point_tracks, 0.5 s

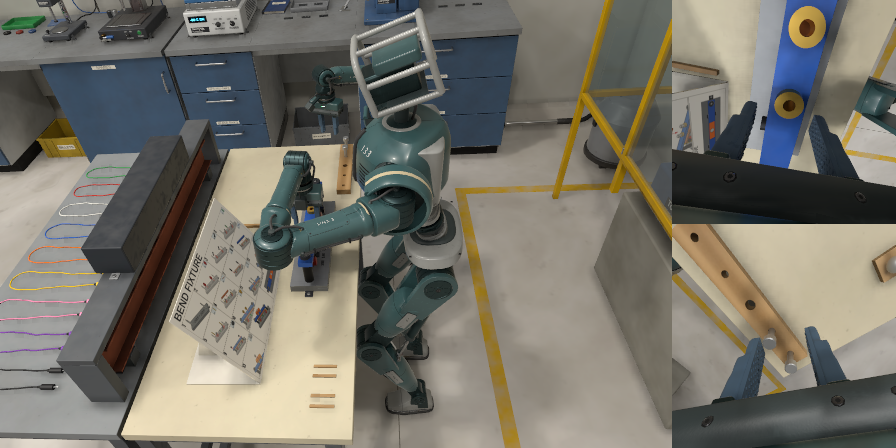R -23 -343 1776, 10 74 66, -90 -22 38, 42. L -85 -10 1437, 8 74 67, 99 0 -12, 54. Base. Camera 1099, -9 -74 -67
0: (325.0, 98.6, 1.697)
1: (336.3, 130.0, 1.764)
2: (321.1, 127.4, 1.788)
10: (300.7, 187.6, 1.357)
11: (318.4, 219.6, 1.432)
12: (293.7, 219.7, 1.441)
base: (0.000, 0.000, 0.000)

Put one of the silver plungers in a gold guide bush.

0: (339.5, 98.7, 1.774)
1: (350.3, 127.2, 1.850)
2: (334.2, 127.7, 1.858)
10: (279.4, 197.1, 1.270)
11: (299.0, 231.9, 1.342)
12: (273.8, 229.2, 1.359)
